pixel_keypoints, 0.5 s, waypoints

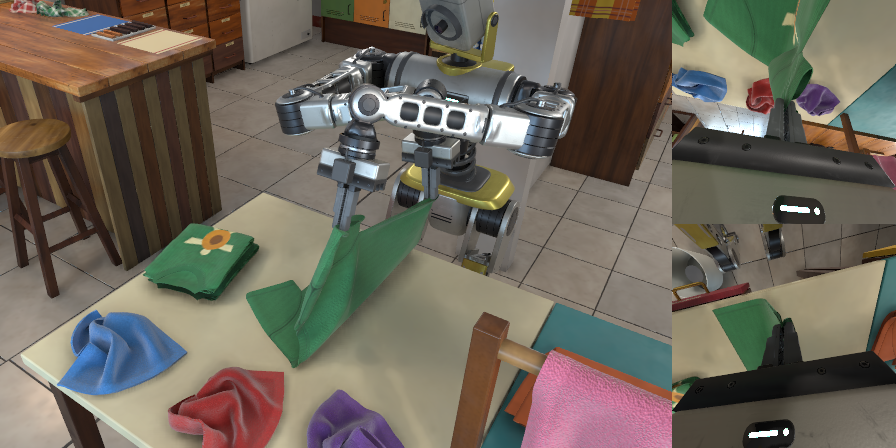R 204 -68 1233, 10 86 50, 84 21 -51, 4. L 10 -2 1001, -20 94 26, 84 30 -44, 3. Base. Camera 1659, 1 -83 -56

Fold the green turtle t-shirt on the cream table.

R600330468597413467611414463 L541350455530460447515453450 B500500500
